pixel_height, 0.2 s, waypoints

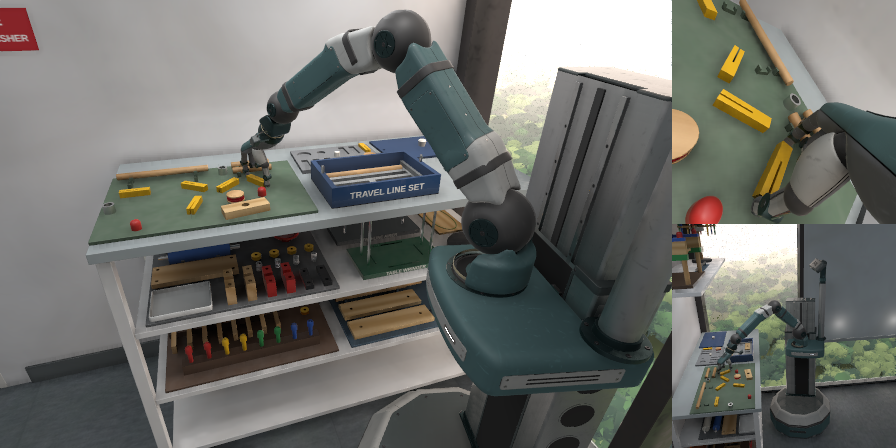R -215 434 1035, 0 100 1, -74 0 67, 46, tips 14 4 124, 15 87 125, 7 43 66. Base. Camera 460, 0 49 87, 100 -1 0

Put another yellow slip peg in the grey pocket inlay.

R255172041495509505485t501506500i500495500m500500500 B500500500
